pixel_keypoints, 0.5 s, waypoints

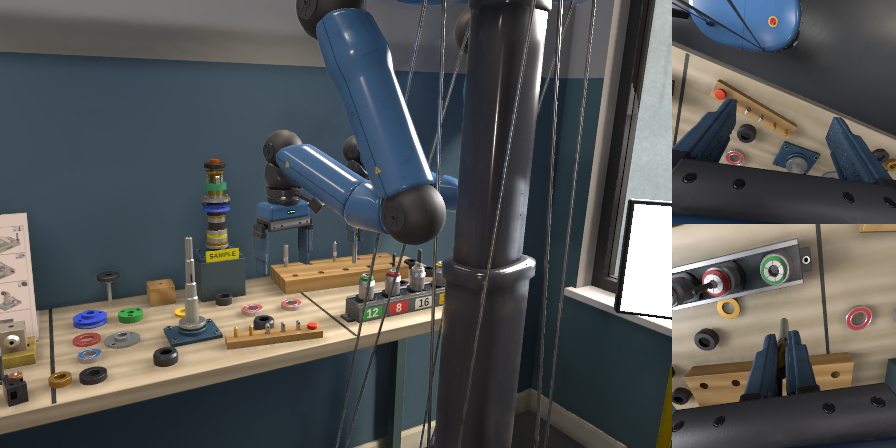R 50 32 1372, -2 97 24, -89 9 -45, 11. L -105 76 1061, -2 97 24, -75 14 -65, 94. Base. Camera 548, 2 -97 -24

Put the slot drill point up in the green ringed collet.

R532458461534528459527529462 L447468500 B500500500
